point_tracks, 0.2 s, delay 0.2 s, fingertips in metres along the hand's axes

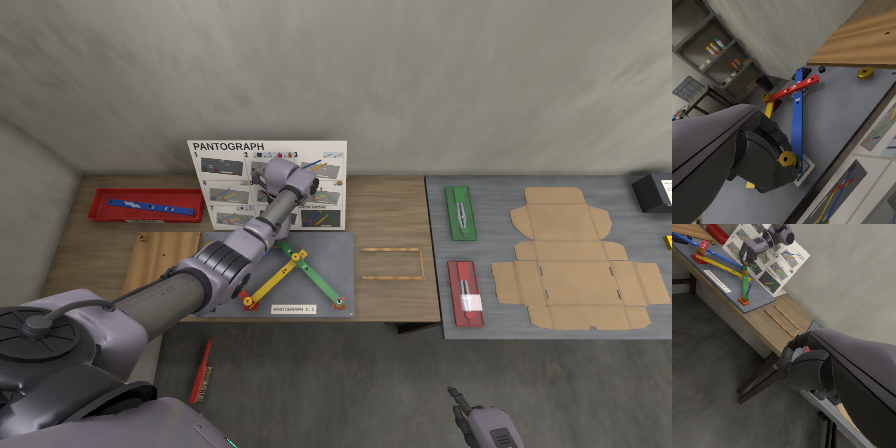R 273 418 664, 0 38 93, -18 -91 37, 0, tips 33 78 95, 26 110 121, 5 40 64, -11 37 59, -27 36 54. L -182 35 945, 1 38 93, 31 -88 36, 19, tips 15 -30 125, 22 -64 125, 5 -64 125, -12 -43 56, -28 -40 51. Base. Head 35 68. Camera 939, 0 -38 -93
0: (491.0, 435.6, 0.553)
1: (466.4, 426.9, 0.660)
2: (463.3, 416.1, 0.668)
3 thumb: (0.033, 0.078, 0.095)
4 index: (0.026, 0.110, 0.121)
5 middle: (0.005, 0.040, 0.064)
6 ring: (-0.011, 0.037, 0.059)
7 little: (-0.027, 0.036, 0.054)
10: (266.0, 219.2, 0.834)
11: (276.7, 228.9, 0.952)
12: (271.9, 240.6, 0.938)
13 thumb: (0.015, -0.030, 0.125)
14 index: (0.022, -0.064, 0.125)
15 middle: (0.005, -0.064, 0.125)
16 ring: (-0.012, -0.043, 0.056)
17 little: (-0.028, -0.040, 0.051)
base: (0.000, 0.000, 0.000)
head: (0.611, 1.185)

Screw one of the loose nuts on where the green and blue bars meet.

0: (490.9, 435.6, 0.553)
1: (466.3, 426.9, 0.661)
2: (463.2, 416.0, 0.668)
3 thumb: (0.033, 0.078, 0.094)
5 middle: (0.005, 0.040, 0.065)
10: (266.0, 219.1, 0.834)
11: (275.5, 228.1, 0.953)
12: (272.8, 241.4, 0.937)
13 thumb: (0.015, -0.027, 0.124)
14 index: (0.022, -0.067, 0.125)
15 middle: (0.005, -0.066, 0.125)
17 little: (-0.027, -0.040, 0.051)
